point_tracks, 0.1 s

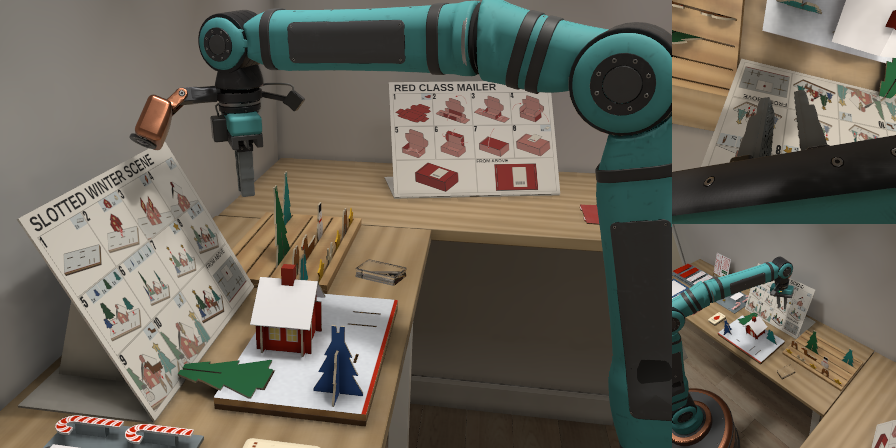R -142 -60 1165, 3 94 34, 26 32 -91, 22. Base. Camera 548, 0 -94 -33
0: (239.2, 109.5, 1.124)
1: (243.1, 181.3, 1.184)
2: (247.1, 188.6, 1.146)
base: (0.000, 0.000, 0.000)

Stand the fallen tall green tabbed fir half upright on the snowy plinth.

0: (238.5, 110.8, 1.121)
1: (241.2, 182.9, 1.180)
2: (246.5, 190.1, 1.143)
